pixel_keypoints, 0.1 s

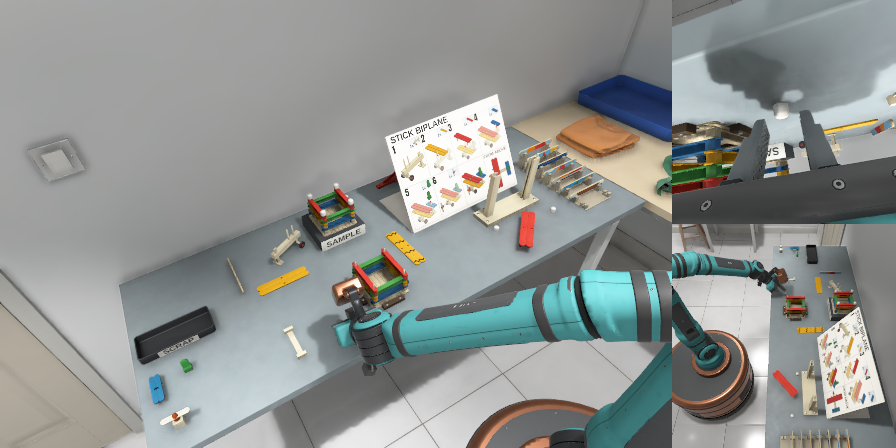R 31 237 1032, -23 7 97, -91 34 -24, 32. Base. Camera 902, -9 -73 -67

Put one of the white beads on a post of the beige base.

R524655514 B500500500
